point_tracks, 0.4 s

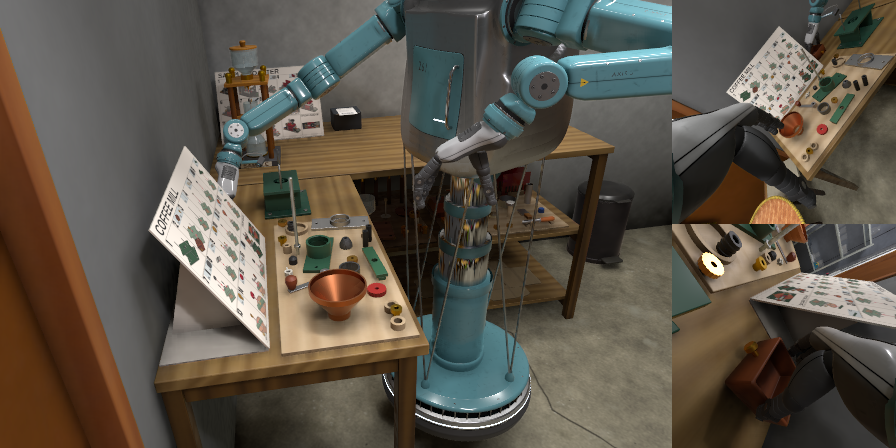R -306 -19 1266, -35 86 37, 15 44 -88, 56, tips 15 -2 125, 15 94 126, 6 43 67. L 204 -43 821, 5 89 45, 99 1 -13, 96, tips 15 12 123, 21 -106 124, 4 -106 125. Base. Camera 588, -5 -89 -46
0: (231.2, 174.9, 1.221)
1: (219.5, 209.8, 1.299)
2: (217.7, 222.2, 1.233)
3: (0.015, -0.002, 0.125)
4: (0.015, 0.094, 0.126)
5: (0.006, 0.043, 0.067)
10: (459.6, 128.9, 0.767)
11: (490.0, 197.9, 0.814)
12: (420.4, 197.9, 0.828)
13: (0.015, 0.012, 0.123)
14: (0.021, -0.106, 0.124)
15: (0.004, -0.106, 0.125)
base: (0.000, 0.000, 0.000)

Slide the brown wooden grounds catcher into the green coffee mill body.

0: (226.6, 145.9, 1.186)
1: (214.8, 184.6, 1.258)
2: (213.0, 193.7, 1.204)
3: (0.016, 0.014, 0.126)
4: (0.015, 0.079, 0.128)
5: (0.006, 0.043, 0.063)
10: (459.6, 128.9, 0.767)
11: (490.1, 197.9, 0.814)
12: (420.4, 197.8, 0.828)
